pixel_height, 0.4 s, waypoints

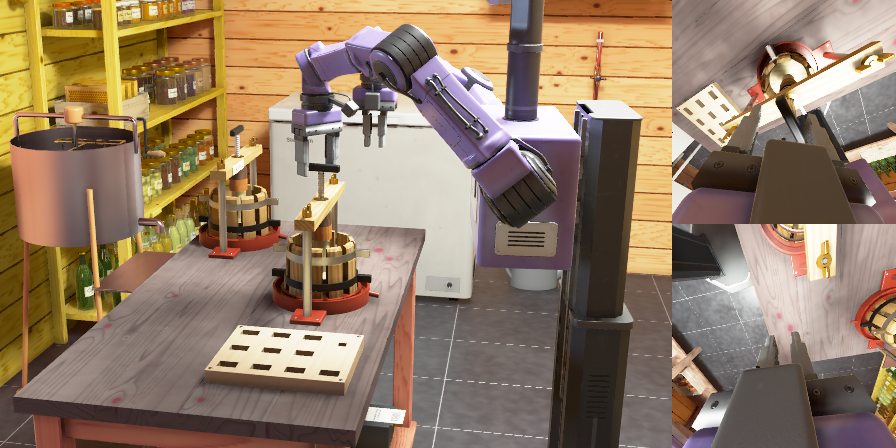R 89 412 2045, 0 100 0, -98 0 21, 21. L -38 425 1835, -1 100 0, 78 0 63, 62. Base. Camera 712, 0 28 96, 100 0 0

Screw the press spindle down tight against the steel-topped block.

R373140301500500500500 L321166287500489500500 B500500501
